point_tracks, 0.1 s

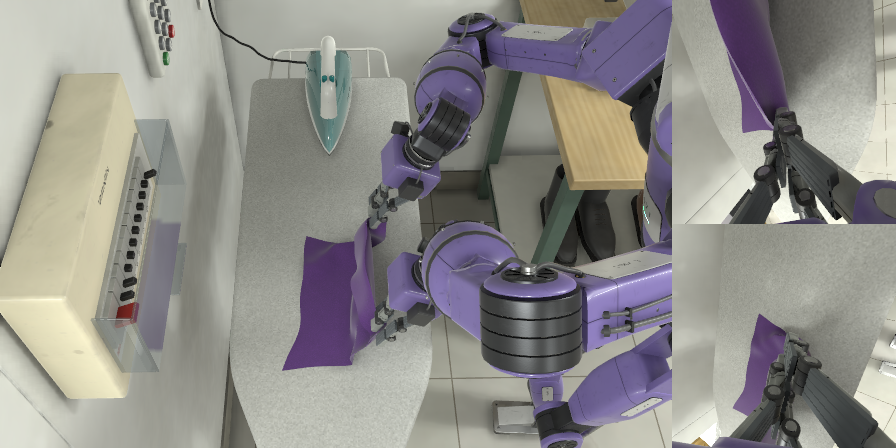R 73 -29 1337, -42 54 73, 91 24 34, 0. L 76 171 1224, -42 54 73, 91 24 34, 0. Camera 2072, -1 -59 -81
0: (404.8, 169.9, 1.249)
1: (368.9, 206.4, 1.334)
2: (378.3, 209.1, 1.341)
10: (413.9, 289.2, 1.136)
11: (384.4, 323.3, 1.227)
12: (374.1, 321.0, 1.221)

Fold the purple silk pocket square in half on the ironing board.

0: (411.7, 170.4, 1.249)
1: (375.8, 206.2, 1.335)
2: (385.3, 209.1, 1.342)
10: (419.4, 292.5, 1.139)
11: (390.1, 325.6, 1.231)
12: (379.8, 323.1, 1.225)
